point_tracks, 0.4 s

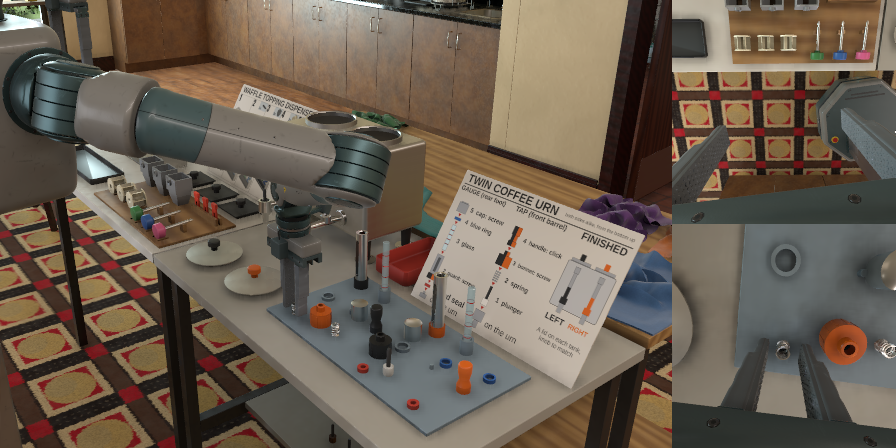R -85 167 1492, -1 91 41, 60 33 -73, 35. L -652 -412 1798, -1 91 41, 71 29 -64, 128. Base. Camera 790, 1 -91 -41
0: (293.1, 251.6, 1.443)
1: (286.7, 298.5, 1.512)
2: (301.5, 309.3, 1.472)
10: (65.9, 7.2, 1.749)
11: (87.4, 61.5, 1.750)
12: (59.0, 53.0, 1.846)
base: (0.000, 0.000, 0.000)

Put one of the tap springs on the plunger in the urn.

0: (293.0, 250.4, 1.442)
1: (291.3, 300.7, 1.498)
2: (296.7, 304.7, 1.484)
10: (66.1, 7.2, 1.750)
11: (87.5, 61.6, 1.751)
12: (59.2, 53.0, 1.846)
